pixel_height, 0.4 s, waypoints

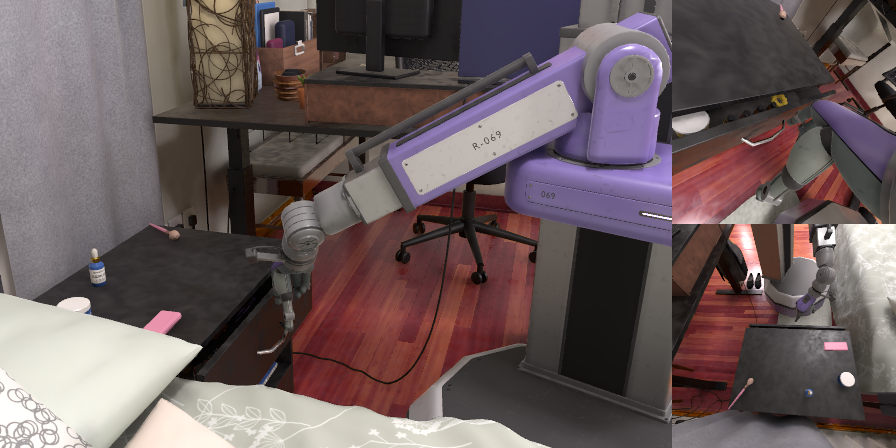R -101 610 1139, -2 100 -8, -24 7 97, 65, tips 15 -10 122, 16 103 119, 6 37 87, -9 31 79, -18 33 71. Camera 754, 0 36 93, 100 0 0

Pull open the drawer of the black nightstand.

R283333095500500500501t500500500i500500500m500500500r500500499l500500500
